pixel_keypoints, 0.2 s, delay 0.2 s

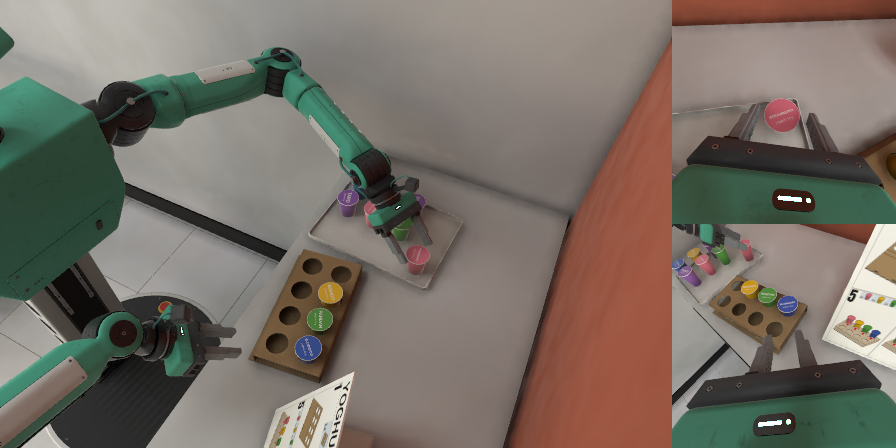R -189 213 903, 72 20 66, 35 71 -60, 32. L 178 57 1139, 49 86 14, -76 50 -42, 70. Base. Camera 982, -1 -64 -77

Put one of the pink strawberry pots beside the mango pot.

R332670500 L554476505568556509589533501 B500500500
